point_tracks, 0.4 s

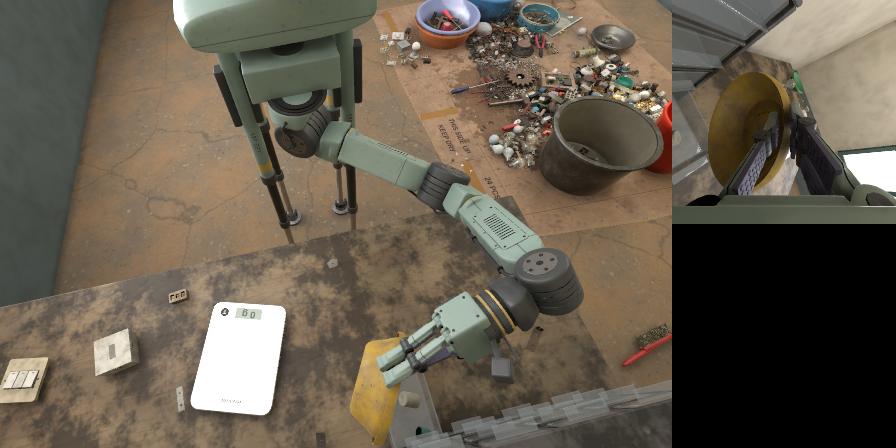R 85 212 502, -83 55 12, -51 -64 -57, 11. Camera 787, -5 -48 -87
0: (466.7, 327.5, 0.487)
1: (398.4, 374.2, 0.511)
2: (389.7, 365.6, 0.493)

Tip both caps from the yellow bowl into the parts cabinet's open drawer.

0: (476.2, 331.8, 0.490)
1: (404.6, 375.4, 0.506)
2: (399.9, 370.1, 0.493)
